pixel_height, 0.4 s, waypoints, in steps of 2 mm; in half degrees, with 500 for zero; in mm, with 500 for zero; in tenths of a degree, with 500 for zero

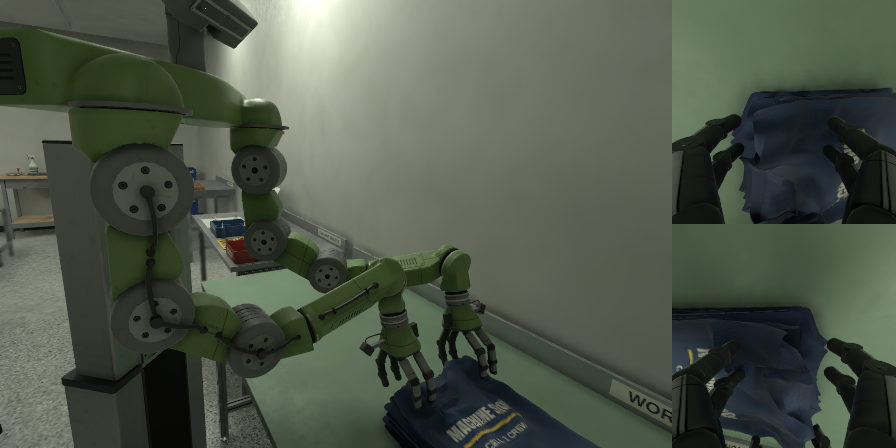R 170 518 677, 22 97 -12, -45 21 87, 96, tips 18 -56 146, 18 56 146, -18 56 146, -18 -56 146. L 338 517 765, 17 95 -27, 46 -32 -83, 95, tips 18 56 146, 18 -56 146, -18 -56 147, -18 56 146. Base. Camera 1435, 1 22 98, 100 -3 0

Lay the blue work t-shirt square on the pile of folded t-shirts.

R404385460500500500499t500500500i500500500m500500500r500500500 L465362460500500500501t500499500i500500500m500500500r500500500 B500500500
